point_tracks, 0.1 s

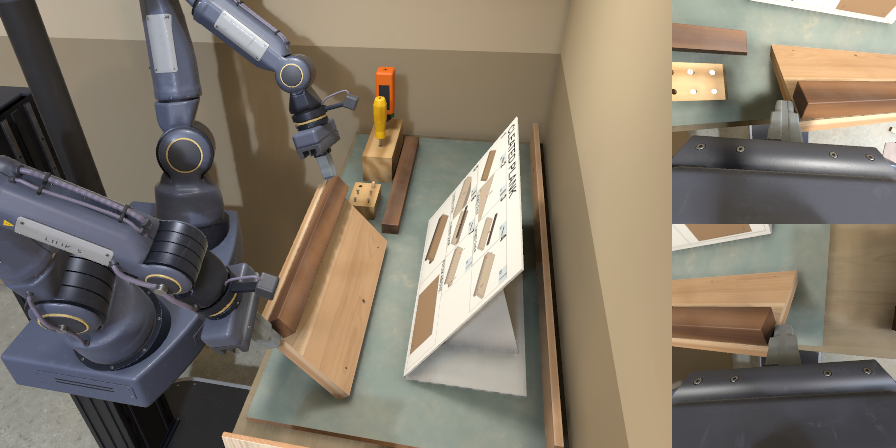R -95 167 844, 44 57 69, -11 80 -59, 0. L -6 -80 1151, 31 91 28, -32 38 -87, 0. Base. Camera 798, -6 -79 -61
0: (222.2, 298.2, 0.761)
1: (270.8, 331.8, 0.850)
2: (268.4, 344.4, 0.838)
10: (312.6, 125.1, 1.117)
11: (330.3, 184.5, 1.143)
12: (333.6, 181.3, 1.160)
base: (0.000, 0.000, 0.000)

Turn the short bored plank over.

0: (230.6, 279.7, 0.740)
1: (268.3, 313.5, 0.839)
2: (265.2, 327.1, 0.827)
10: (319.0, 112.8, 1.088)
11: (326.9, 176.0, 1.115)
12: (329.9, 173.3, 1.133)
